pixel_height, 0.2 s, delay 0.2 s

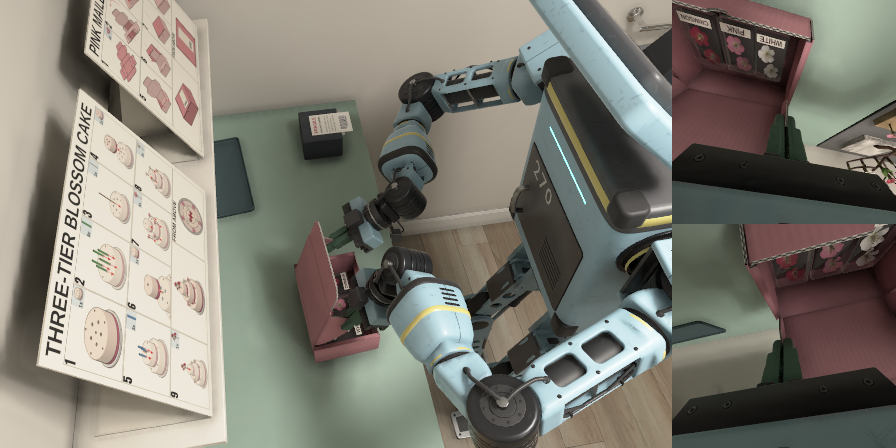R -23 1043 651, -80 56 -22, 26 0 -96, 2. L 18 1031 460, -50 86 -13, 23 -1 -97, 2. Base. Camera 1184, 0 83 56, 100 0 0

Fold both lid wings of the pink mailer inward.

R333252116489509526498 L354322130496491530498 B500500500
